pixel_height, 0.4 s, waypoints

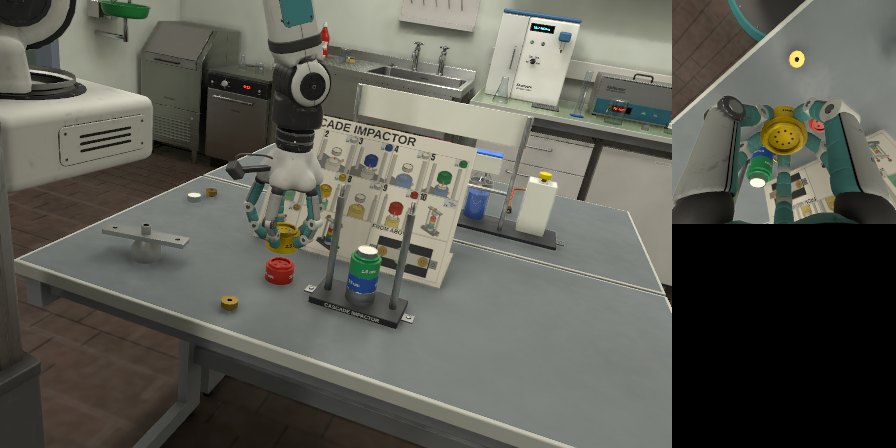R -36 380 843, -1 100 1, 33 -1 94, 48, tips 0 -32 145, 31 -10 145, 19 26 145, -19 25 145, -30 -10 145. Base. Camera 522, 5 38 92, 99 -14 0

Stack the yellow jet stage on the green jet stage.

R338244157499501500485t500518491i475508488m483477485r517476485l525509488
